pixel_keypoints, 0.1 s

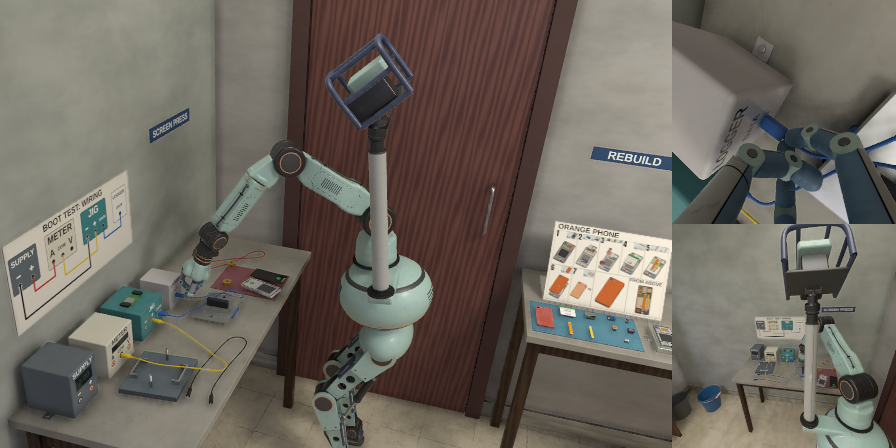R -514 238 2083, -47 79 39, 86 52 -2, 13, tips 0 25 109, 7 6 141, -6 6 142. Base. Camera 2006, 8 -90 -43

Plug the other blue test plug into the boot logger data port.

R362563500346601500351606500t500500500i489492492m511492492 B500500500
